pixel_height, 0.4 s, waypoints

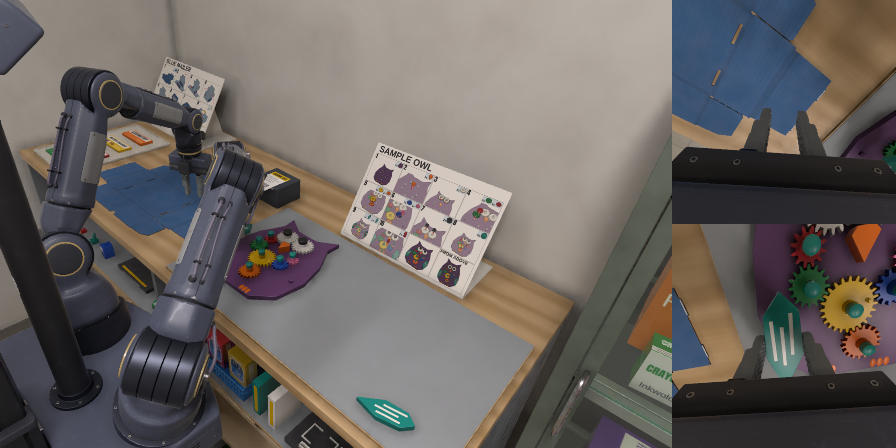R -230 715 1037, 1 100 -1, 70 -1 -72, 42. L -376 687 1186, 0 100 0, 98 0 -21, 29. Base. Camera 799, 4 55 84, 100 -7 0

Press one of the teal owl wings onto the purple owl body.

R232236052500495500490 L193190112 B500500500
